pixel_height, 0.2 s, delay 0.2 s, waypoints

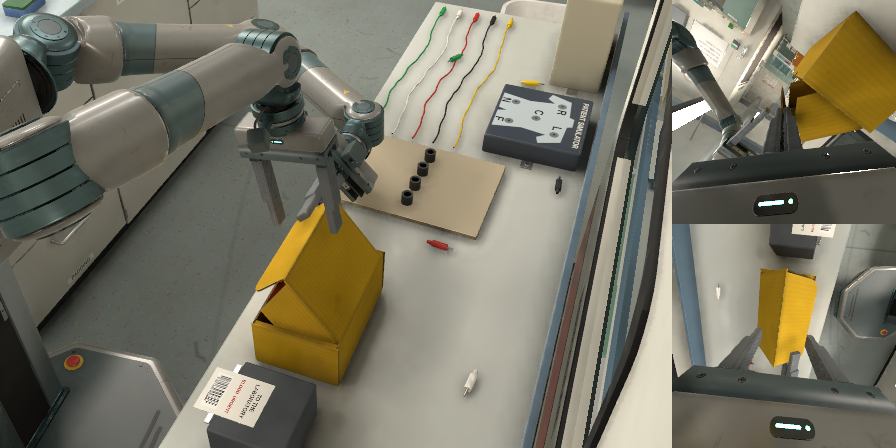R -45 752 809, 16 98 -7, -92 18 36, 81. L -44 800 868, -36 0 -93, 67 70 -26, 2. Base. Camera 956, 0 69 73, 100 0 0

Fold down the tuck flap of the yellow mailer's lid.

R310236168500499499496 L309216154499499499502 B500500500
